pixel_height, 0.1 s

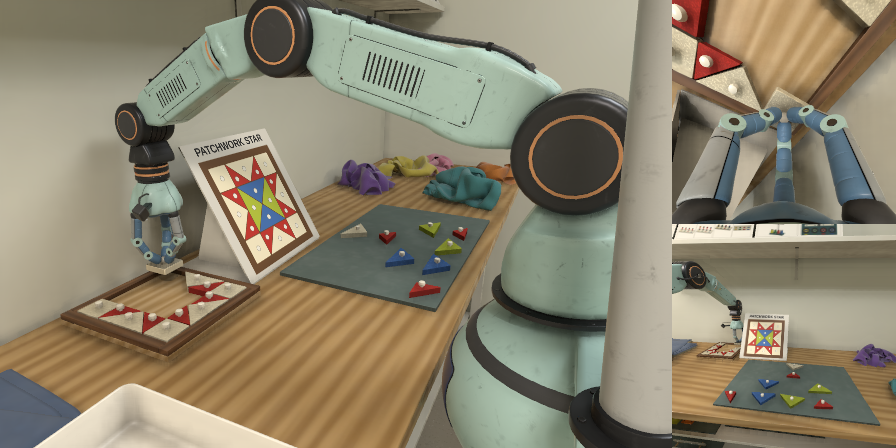R -329 352 831, 1 100 0, -90 1 43, 8, tips 0 -12 146, 10 7 146, -10 6 146. Base. Camera 419, 0 33 95, 100 -1 0

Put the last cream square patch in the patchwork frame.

R163254065501500501492t500505498i494497497m506496497
